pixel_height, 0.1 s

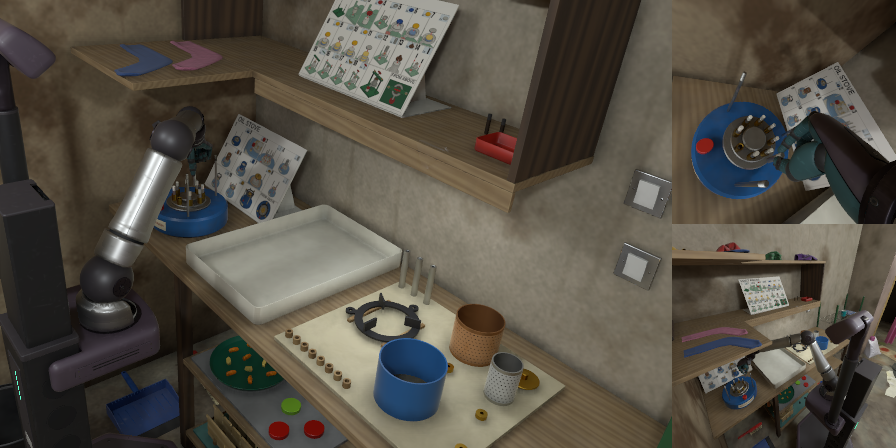R -384 796 1803, 0 100 -1, -1 1 100, 0, tips 15 36 124, 16 56 126, 7 45 66, -10 41 59, -22 41 53. Base. Camera 1008, 4 46 88, 100 -9 0

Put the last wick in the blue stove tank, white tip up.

R180174186501491500500t501505499i501495499m500500500r500500500l501500500 B500500500
